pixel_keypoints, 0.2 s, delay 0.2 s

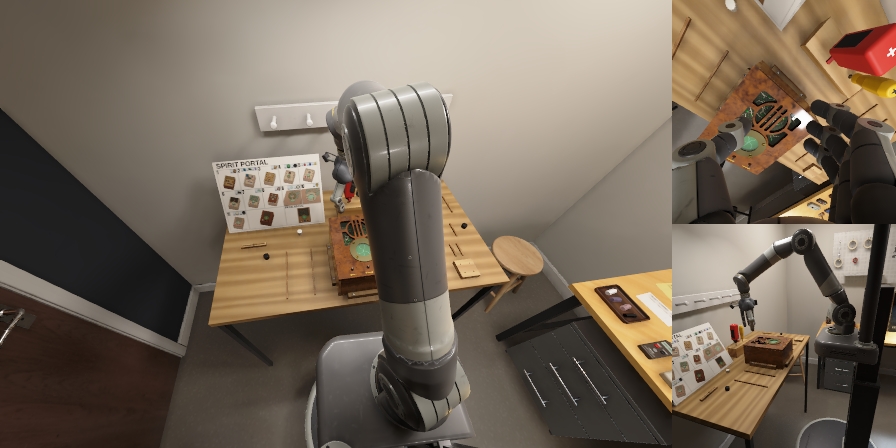R 54 -90 826, 11 64 76, 65 -62 43, 75, tips 0 -57 176, 30 43 178, 0 41 178, -30 41 178. Base. Head -5 50. Camera 822, 0 -64 -77

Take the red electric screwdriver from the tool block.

R511403513508455515517433515t500508500i500497500m500496500r500497500 B500500500 E500500
